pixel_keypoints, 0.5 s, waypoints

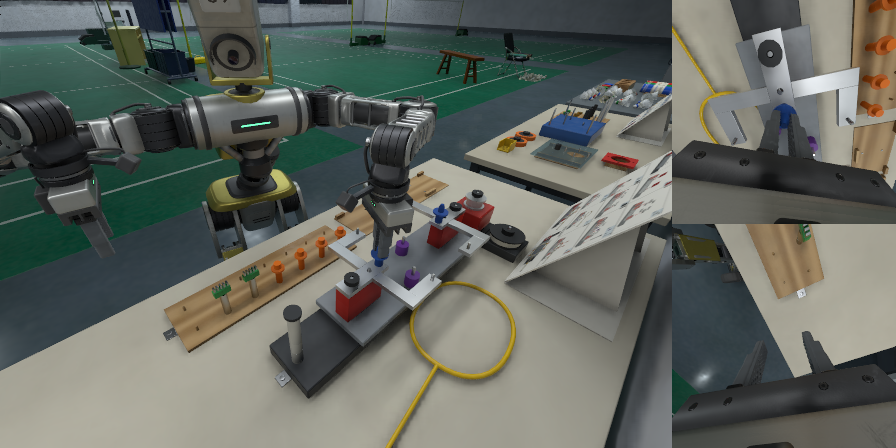R -400 29 527, 0 81 59, 54 49 -68, 50. L 88 47 598, 0 81 59, -30 -56 77, 13. Base. Camera 559, 1 -81 -58

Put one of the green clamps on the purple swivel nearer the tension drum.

R237430501269508501271540502 L550453499537520515550547479 B500500500
